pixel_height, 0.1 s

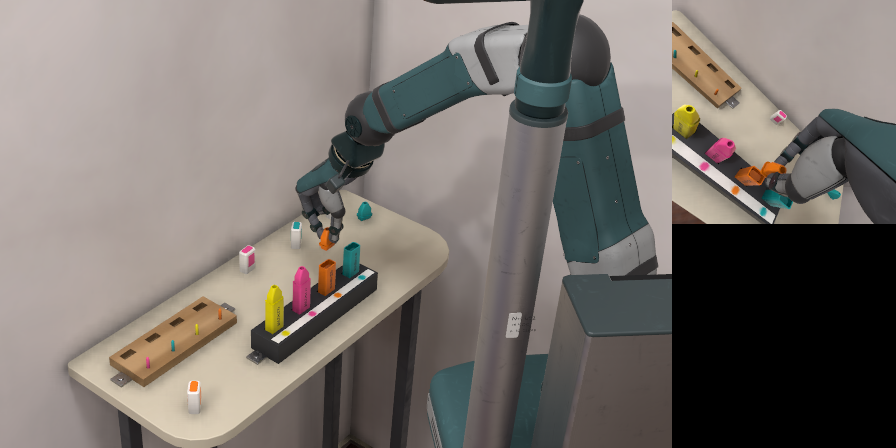R 18 938 1365, 18 98 -8, -74 19 65, 1, tips 15 35 124, 16 58 125, 6 45 62. Base. Camera 1083, 2 56 83, 100 -3 0

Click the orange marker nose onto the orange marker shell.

R327240132502500502499t501510497i502490496m500499501 B500500500
